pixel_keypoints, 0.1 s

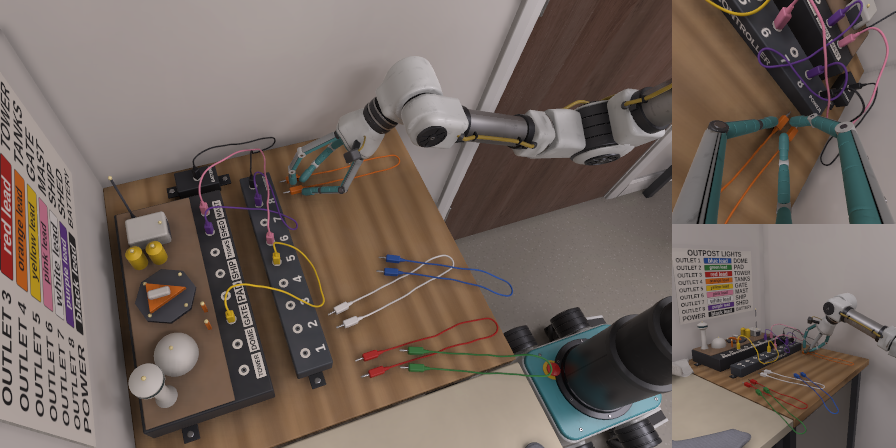R -67 -81 946, -66 47 59, -51 -85 11, 20, tips 0 -17 199, 14 8 199, -14 8 200. Base. Camera 802, 5 -51 -86

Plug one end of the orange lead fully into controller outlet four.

R502391508467457507456428508t500500500i500500500m500500499 B500500500
